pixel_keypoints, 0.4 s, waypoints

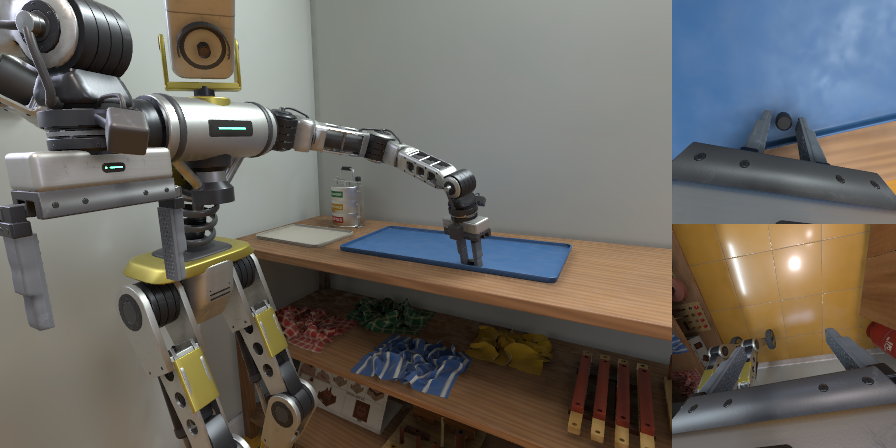R -197 56 353, 4 98 20, -52 19 -83, 110. L 349 94 1016, 25 92 31, 49 16 -86, 35. Base. Camera 332, -4 -98 -20

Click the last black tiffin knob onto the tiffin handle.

R259390500 L626489500637554515630551486 B500500500
